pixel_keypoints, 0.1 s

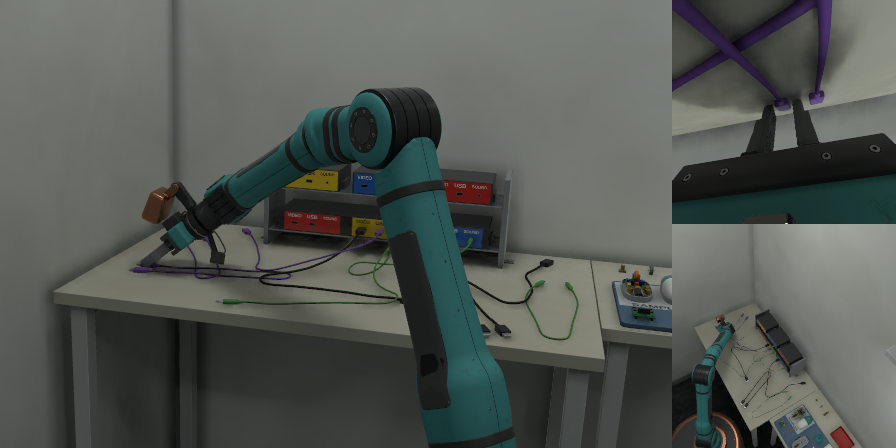R -390 76 1843, -78 56 28, -17 24 -96, 23. Camera 565, 4 -97 -25

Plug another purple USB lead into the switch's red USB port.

R356504500317551494313554506
